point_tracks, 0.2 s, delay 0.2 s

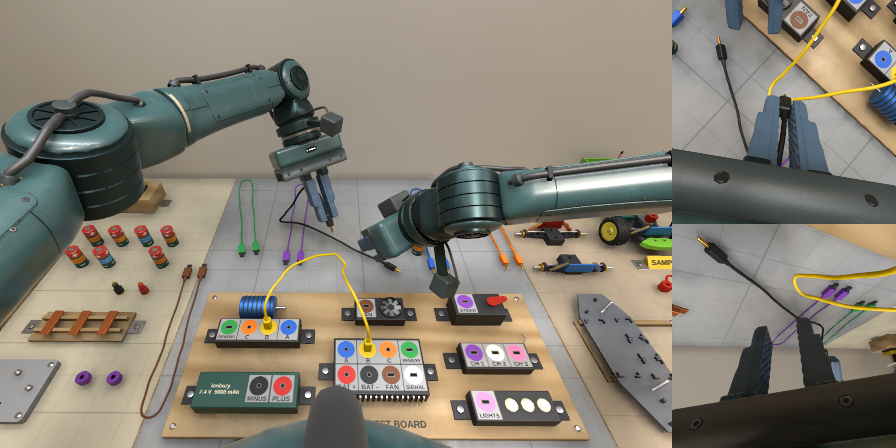R 60 25 529, -38 23 90, -80 40 -44, 23. L -16 -20 556, 30 92 26, -86 38 -34, 10. Base. Head 0 43. Camera 1297, 0 -73 -68
0: (417.1, 221.4, 0.422)
1: (382.1, 233.1, 0.539)
2: (362.0, 244.5, 0.520)
10: (302.2, 141.5, 0.525)
11: (317.5, 214.6, 0.551)
12: (333.0, 208.2, 0.561)
base: (0.000, 0.000, 0.000)
head: (0.000, 0.752)

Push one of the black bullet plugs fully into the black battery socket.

0: (415.8, 196.2, 0.433)
1: (391.9, 230.4, 0.544)
2: (374.5, 239.6, 0.528)
10: (291.9, 137.4, 0.518)
11: (301.6, 208.7, 0.566)
12: (312.8, 205.7, 0.570)
